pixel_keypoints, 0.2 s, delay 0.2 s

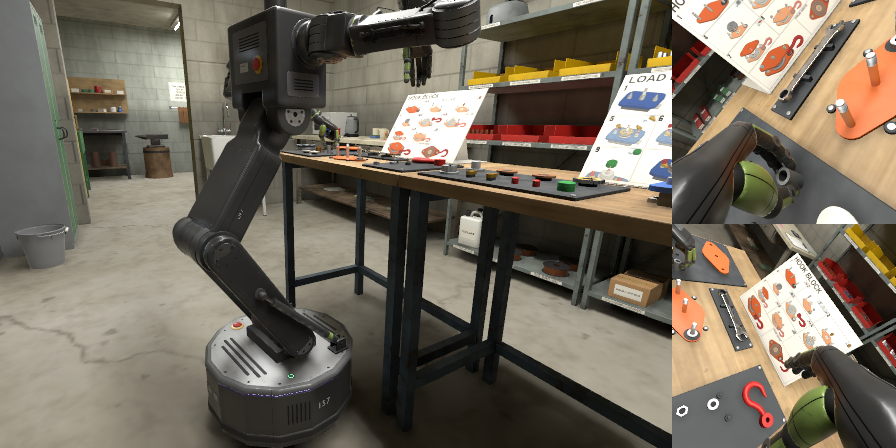R 231 -440 1130, 0 96 26, 40 -24 88, 96, tips 15 -12 123, 21 106 124, 4 106 125, -13 107 122, -28 104 102. L -31 -343 1634, 0 97 25, -100 2 -9, 13, tips 15 -32 124, 24 -60 125, 6 -60 125, -10 -41 57, -22 -41 52. Base. Camera 996, 1 -96 -26

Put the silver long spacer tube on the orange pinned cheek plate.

R576222500t500500500i500500500m500500500r500500500l500500500 L493324486491367487495367486t501488497i499505499m500507497r499499499l500500499 B500500500
